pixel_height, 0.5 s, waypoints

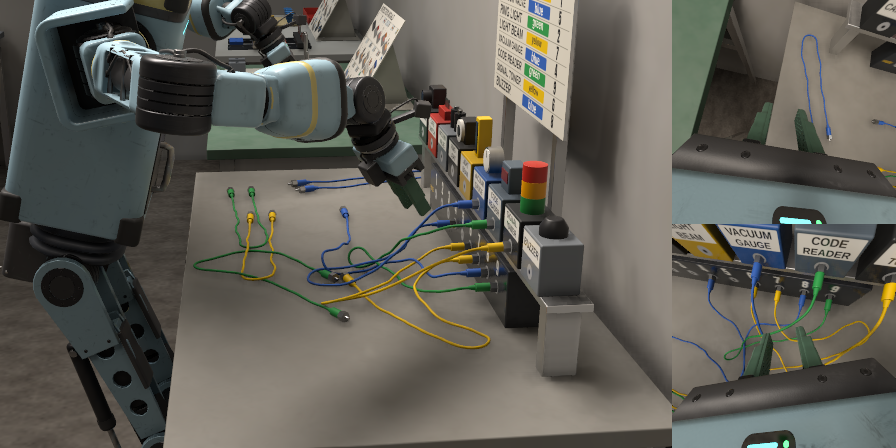R 125 484 1462, 47 84 25, 49 -1 -87, 33. L -71 454 2203, 56 82 6, 10 0 -99, 33. Base. Camera 649, 0 33 94, 100 0 0

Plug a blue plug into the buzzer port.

R379189130502434499500 L304088196 B500500500
